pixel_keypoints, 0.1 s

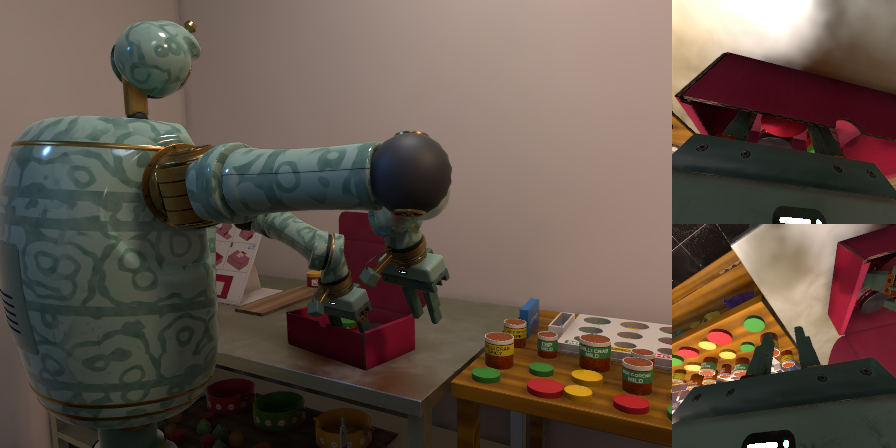R 162 159 998, 31 85 43, -69 -10 71, 30. L 39 240 1147, 28 90 34, -70 -6 72, 67. Base. Camera 1273, -4 -99 -12

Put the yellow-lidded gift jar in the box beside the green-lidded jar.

L497558492 B500500500
